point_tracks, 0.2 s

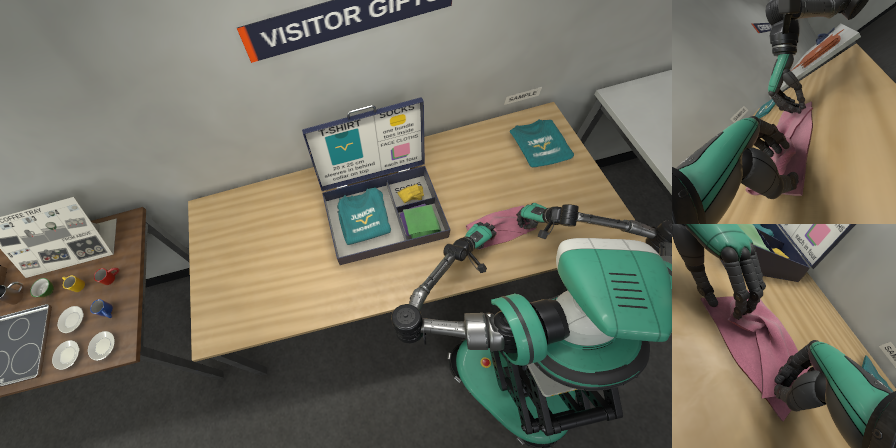R 740 6 1515, 16 46 88, -66 -61 44, 1, tips 15 39 124, 21 53 125, 4 55 125, -13 49 122, -28 51 109. L 589 63 1511, 47 16 87, -63 75 20, 38, tips 15 -21 124, 21 -73 126, 4 -74 125, -12 -74 121, -28 -76 109. Base. Camera 2270, -16 -46 -87
0: (531.7, 209.6, 1.410)
1: (525.2, 226.0, 1.510)
2: (520.7, 222.8, 1.519)
3: (0.015, 0.039, 0.124)
4: (0.021, 0.053, 0.125)
5: (0.004, 0.055, 0.125)
6: (-0.013, 0.049, 0.122)
7: (-0.028, 0.051, 0.109)
10: (481.0, 234.9, 1.407)
11: (479.9, 244.4, 1.517)
12: (490.3, 233.5, 1.506)
13: (0.015, -0.021, 0.124)
14: (0.021, -0.073, 0.126)
15: (0.004, -0.074, 0.125)
16: (-0.012, -0.074, 0.121)
17: (-0.028, -0.076, 0.109)
base: (0.000, 0.000, 0.000)

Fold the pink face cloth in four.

0: (531.6, 209.4, 1.410)
1: (525.5, 226.1, 1.510)
2: (520.3, 222.4, 1.520)
3: (0.015, 0.038, 0.124)
4: (0.021, 0.057, 0.125)
5: (0.004, 0.056, 0.125)
6: (-0.013, 0.056, 0.122)
7: (-0.029, 0.058, 0.109)
10: (480.8, 235.2, 1.409)
11: (479.7, 244.8, 1.519)
12: (490.3, 233.5, 1.507)
13: (0.016, -0.019, 0.125)
